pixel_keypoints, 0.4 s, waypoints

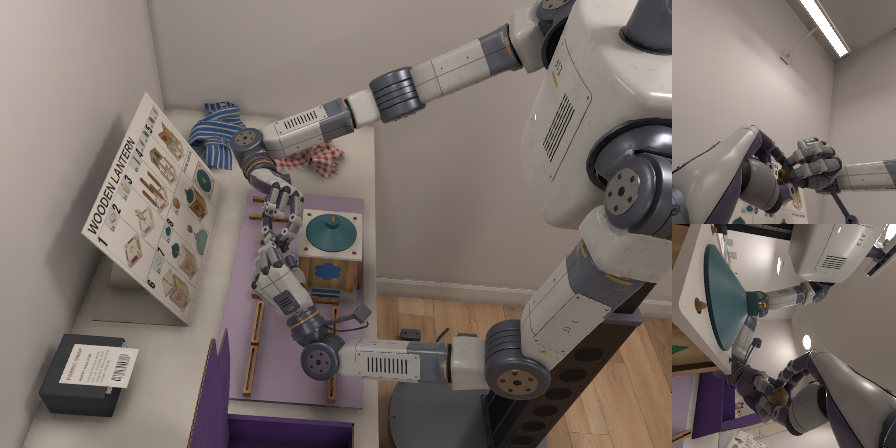R -108 25 1047, -14 92 -36, 82 -10 -57, 18, tips 15 28 124, 24 62 125, 6 62 125, -9 40 61, -21 39 55. L -108 33 1040, -22 -74 63, 55 44 71, 11, tips 15 -27 124, 15 -62 125, 7 -44 68, -9 -40 60, -20 -38 54. Base. Camera 997, 8 -69 -72

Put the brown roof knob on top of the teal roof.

R452432500436520496446518504t502517495i498491497m500491497r500500500l501499499 L451606500446532502434519498t500504500i500497500m500500500r500500500l500500500 B500500500
